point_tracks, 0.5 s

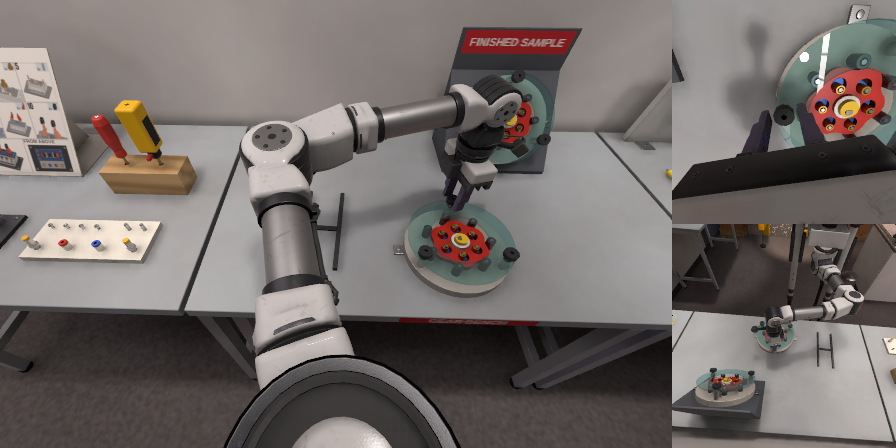R 258 -57 668, 1 64 77, 23 75 -62, 36. Base. Head 3 50. Camera 549, 0 -64 -77
0: (470.9, 152.5, 0.576)
1: (446.6, 188.5, 0.686)
2: (458.6, 206.4, 0.651)
base: (0.000, 0.000, 0.000)
head: (0.046, 0.879)

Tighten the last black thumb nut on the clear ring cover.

0: (471.2, 152.7, 0.576)
1: (439.1, 195.4, 0.672)
2: (465.6, 199.1, 0.665)
